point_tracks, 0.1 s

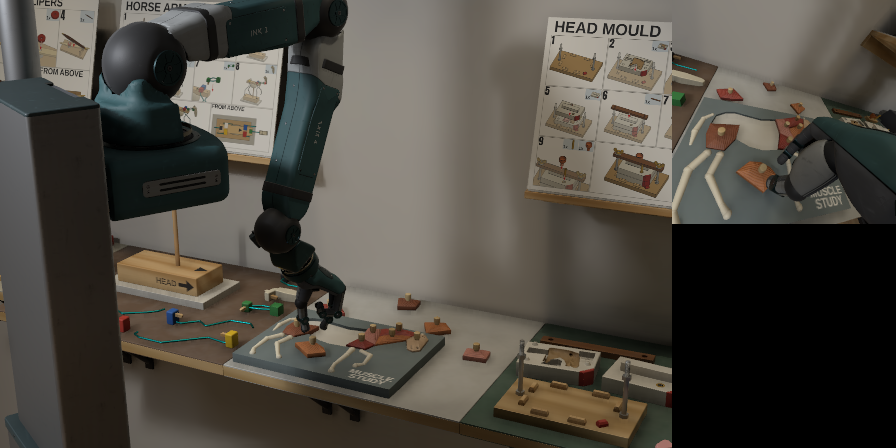R -37 177 1830, -17 88 45, 88 -7 47, 10, tips 15 29 124, 15 65 126, 7 43 74. Camera 820, -2 -95 -31
0: (325.5, 264.8, 1.777)
1: (306.7, 323.9, 1.823)
2: (321.7, 322.0, 1.837)
3: (0.015, 0.029, 0.124)
4: (0.015, 0.065, 0.126)
5: (0.007, 0.043, 0.074)

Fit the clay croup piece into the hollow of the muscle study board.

0: (315.4, 260.4, 1.788)
1: (307.6, 325.8, 1.818)
2: (320.1, 321.1, 1.837)
3: (0.015, 0.028, 0.125)
5: (0.006, 0.043, 0.073)
